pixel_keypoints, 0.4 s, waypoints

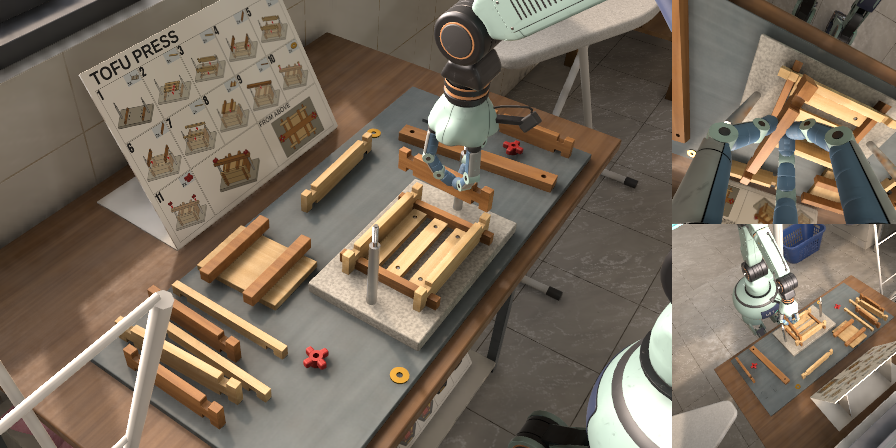R 179 -68 1127, 4 70 72, -67 55 -50, 7, tips 0 -16 146, 6 7 143, -6 7 143. Base. Camera 848, 1 -74 -68

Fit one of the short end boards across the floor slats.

R630355514626443512619455515t500512494i494492495m507492494
